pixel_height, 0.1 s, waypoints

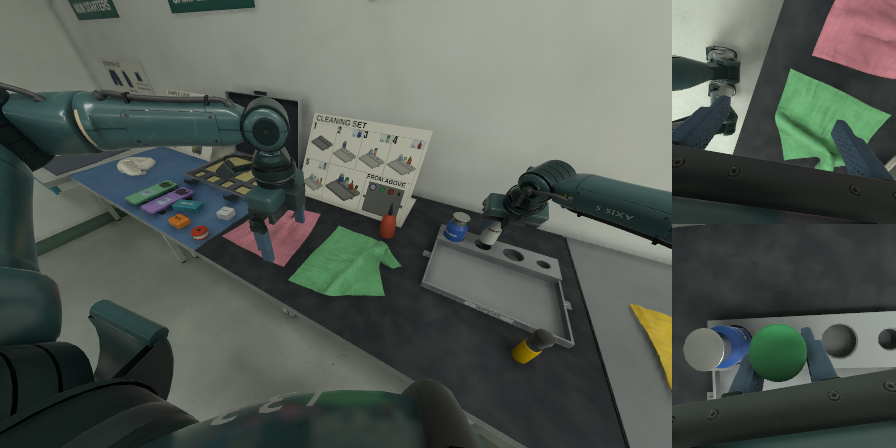R 418 384 451, 18 89 43, 93 -2 -36, 37. L -101 303 333, -2 100 -1, 36 1 93, 110. Base. Camera 476, 0 64 77, 100 0 0

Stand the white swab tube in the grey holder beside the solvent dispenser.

R491230077500500500492 L284233173500500499500 B500500500
